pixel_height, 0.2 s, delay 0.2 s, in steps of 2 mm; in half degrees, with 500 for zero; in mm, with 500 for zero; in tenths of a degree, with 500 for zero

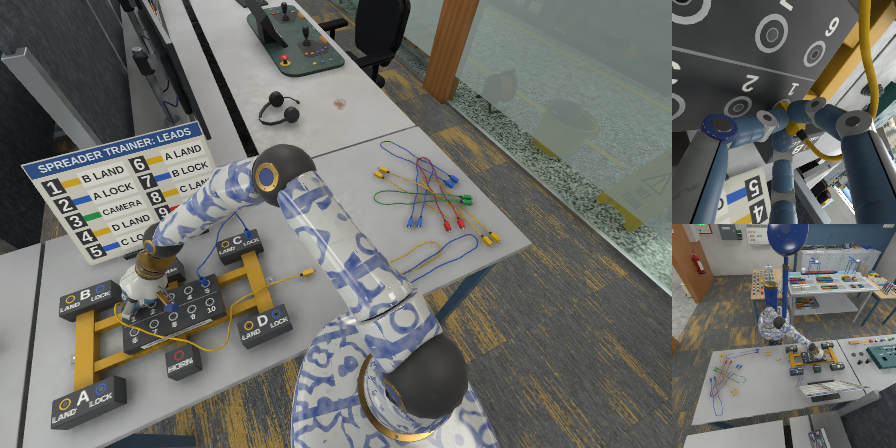R -489 715 265, -57 78 -26, -72 -63 -31, 4, tips 0 -4 143, 12 5 145, -11 5 145. Base. Camera 1584, 0 81 58, 100 0 0

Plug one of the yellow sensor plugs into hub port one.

R131305435500500500497t500499500i500499500m500499500 B500500500
